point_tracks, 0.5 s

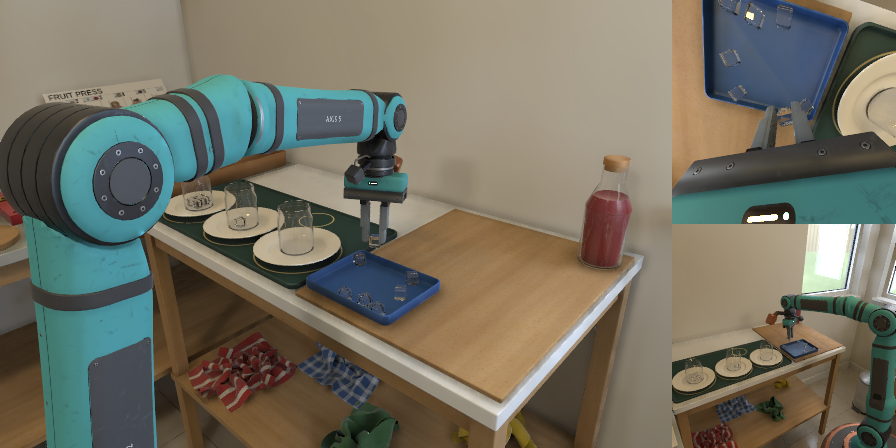R 73 22 972, -1 96 29, -95 -10 29, 21. Camera 500, -4 -92 -40
0: (375.2, 172.5, 0.937)
1: (383.7, 235.6, 0.966)
2: (362.6, 233.3, 0.978)

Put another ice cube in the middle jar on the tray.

0: (324.0, 131.1, 0.989)
1: (331.7, 191.3, 1.027)
2: (312.8, 190.9, 1.024)
